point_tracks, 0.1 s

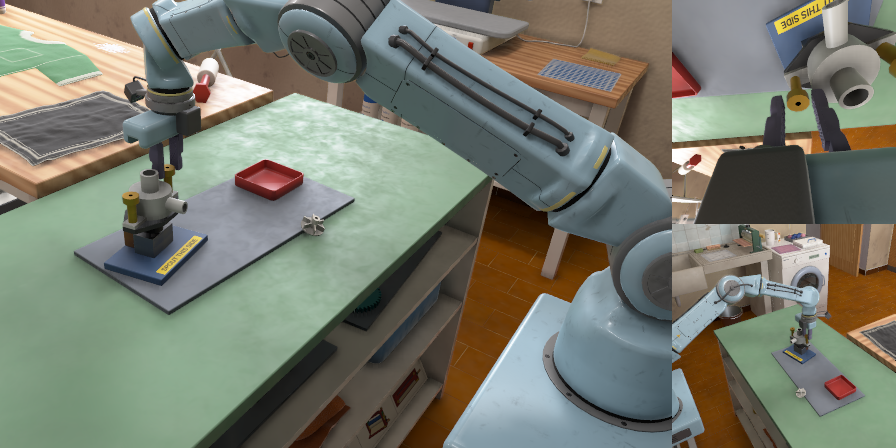R -246 -93 977, -8 85 51, -48 42 -77, 28. Base. Camera 586, 9 -85 -52
0: (168.8, 84.8, 0.916)
1: (183.0, 155.9, 0.996)
2: (161.7, 166.8, 0.959)
base: (0.000, 0.000, 0.000)

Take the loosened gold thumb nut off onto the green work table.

0: (169.7, 85.2, 0.913)
1: (186.3, 157.5, 0.991)
2: (160.1, 166.2, 0.959)
